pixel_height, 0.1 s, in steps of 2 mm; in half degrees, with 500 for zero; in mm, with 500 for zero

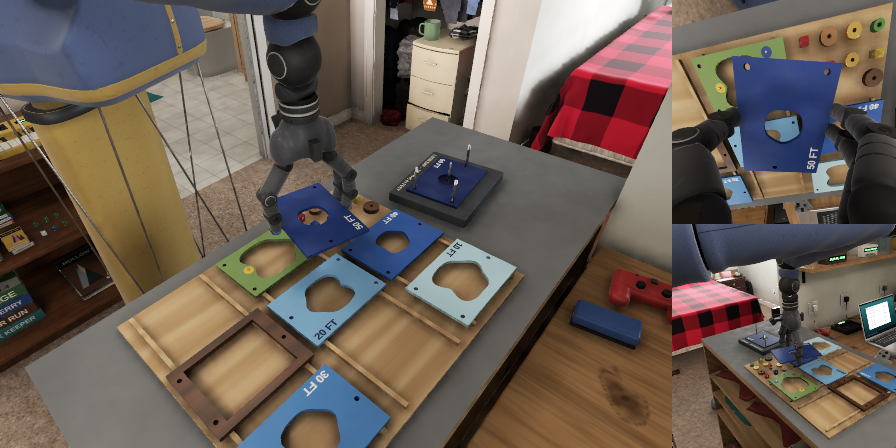R -64 458 612, 1 100 1, 85 -1 53, 113, tips 0 -68 177, 15 68 178, -15 68 178. Camera 1438, -2 63 78, 100 4 0

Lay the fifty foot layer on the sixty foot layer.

R333197490501467499485t500533498i500474500m500475500
